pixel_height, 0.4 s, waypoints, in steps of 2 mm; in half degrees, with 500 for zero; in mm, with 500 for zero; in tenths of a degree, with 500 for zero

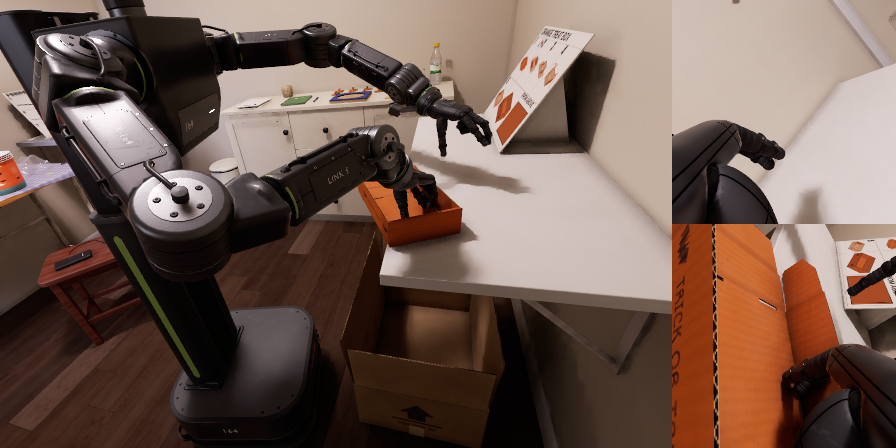R 121 339 551, 24 96 -14, 56 -2 83, 81, tips 13 -11 103, 20 89 104, 5 90 105, -8 34 55, -18 32 50. L 248 259 685, 28 92 -28, -66 39 64, 81, tips 13 10 103, 19 -89 104, 5 -90 105, -8 -34 57, -18 -33 50. Base. Camera 1169, -7 52 85, 99 13 0

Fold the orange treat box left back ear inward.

R428219410500506500494t505505502i501505497m500499501r500500500l500500500 L462146454500491500500t500500500i500500500m500500500r500500499l500500500 B500500500
